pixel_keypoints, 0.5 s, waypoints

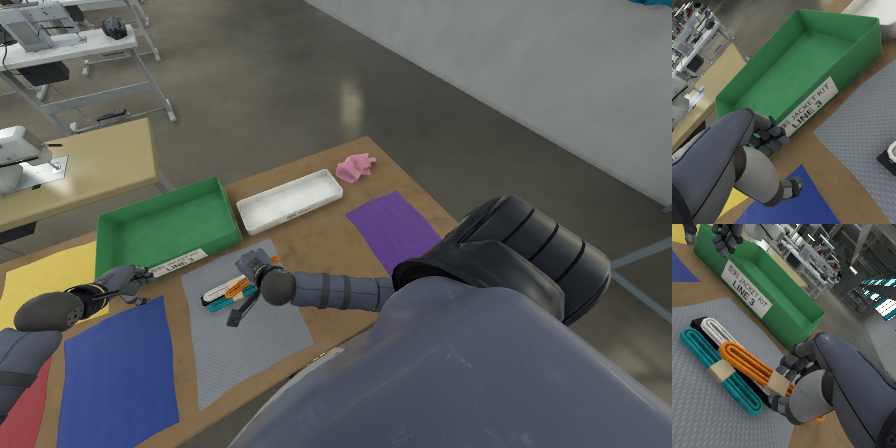R -238 147 650, -18 40 90, -71 -68 16, 21, tips 15 28 124, 21 65 125, 4 64 125, -13 63 121, -28 62 109. L -508 177 601, 0 56 83, 34 78 -52, 44, tips 15 -18 124, 21 -77 126, 4 -76 125, -13 -77 122, -27 -79 109. Base. Head -40 56. Camera 699, 0 -56 -83

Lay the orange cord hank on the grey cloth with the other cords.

R387594498401603506397590503t498511497i500495498m500496498r500499500l500500500 L274571499310615496312578503t500500500i500499499m500500500r500500500l500500500 B500500500
